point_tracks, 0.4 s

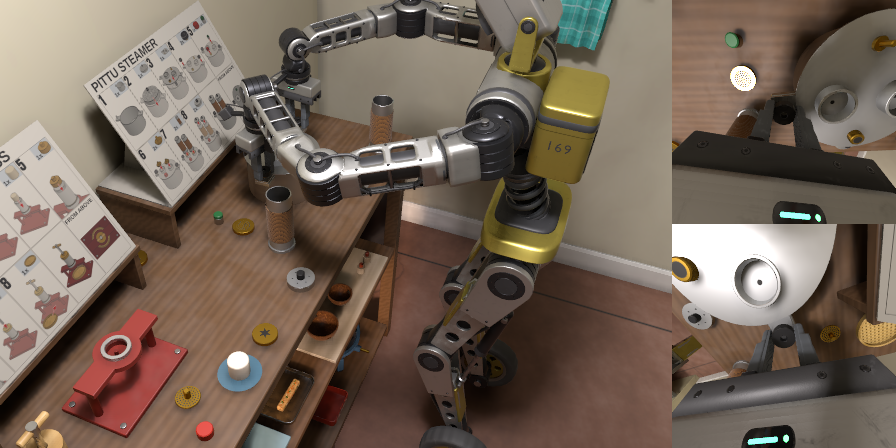R -95 -260 1658, 0 74 68, -87 -33 36, 29. L -165 -121 1508, 0 74 68, 62 -53 58, 27. Base. Camera 1051, 1 -74 -68
0: (295.3, 77.4, 1.577)
1: (305.6, 122.4, 1.649)
2: (289.1, 117.0, 1.667)
10: (259.1, 126.1, 1.426)
11: (270.0, 165.0, 1.521)
12: (255.9, 174.9, 1.494)
base: (0.000, 0.000, 0.000)

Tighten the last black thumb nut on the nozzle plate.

0: (295.6, 77.6, 1.576)
1: (298.6, 124.3, 1.644)
2: (296.2, 115.2, 1.673)
10: (259.1, 126.3, 1.426)
11: (271.9, 170.2, 1.507)
12: (254.0, 170.2, 1.507)
